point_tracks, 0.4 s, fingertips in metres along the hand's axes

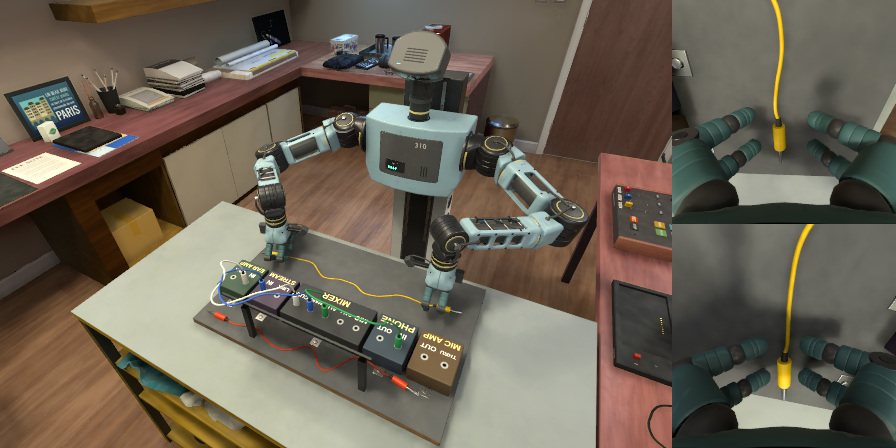R -162 100 1130, 5 79 61, -20 61 -77, 27, tips 19 -22 109, 19 21 109, -19 22 109, -19 -22 109. L 256 197 945, 5 79 61, 43 -57 70, 48, tips 19 29 114, 19 -35 121, -19 -32 118, -19 33 118. Base. Camera 777, -4 -79 -61
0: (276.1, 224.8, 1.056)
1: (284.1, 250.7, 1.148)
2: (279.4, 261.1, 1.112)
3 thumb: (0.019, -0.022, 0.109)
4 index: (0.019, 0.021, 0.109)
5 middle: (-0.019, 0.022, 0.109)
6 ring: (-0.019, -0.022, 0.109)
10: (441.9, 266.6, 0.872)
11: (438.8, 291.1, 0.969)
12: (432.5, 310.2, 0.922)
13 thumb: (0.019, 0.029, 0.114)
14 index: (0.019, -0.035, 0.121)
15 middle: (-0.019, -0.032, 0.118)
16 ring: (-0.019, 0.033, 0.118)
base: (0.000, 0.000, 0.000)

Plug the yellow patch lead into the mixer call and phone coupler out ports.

0: (276.5, 226.2, 1.060)
1: (283.8, 253.3, 1.147)
2: (280.1, 261.2, 1.120)
3 thumb: (0.019, -0.017, 0.108)
4 index: (0.019, 0.016, 0.107)
5 middle: (-0.019, 0.016, 0.107)
6 ring: (-0.019, -0.016, 0.107)
10: (440.3, 274.5, 0.880)
11: (435.9, 300.9, 0.970)
12: (432.0, 314.0, 0.937)
13 thumb: (0.019, 0.021, 0.109)
14 index: (0.019, -0.020, 0.109)
15 middle: (-0.019, -0.021, 0.109)
16 ring: (-0.019, 0.021, 0.109)
